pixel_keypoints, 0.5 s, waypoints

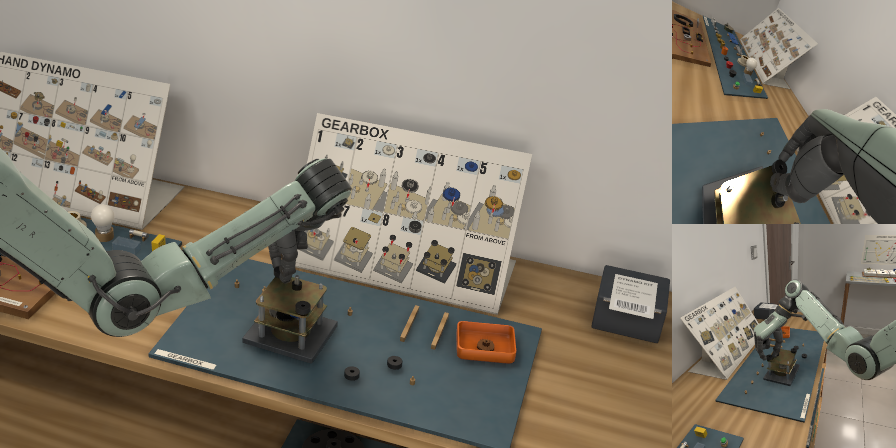R -95 75 1696, -6 84 54, -35 -52 78, 9, tips 19 36 148, 21 76 150, 8 52 87, -13 48 77. Camera 1944, 4 -85 -53

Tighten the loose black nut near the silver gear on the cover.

R445475499442567501447558497t501514496i502486495m500500492r500501493
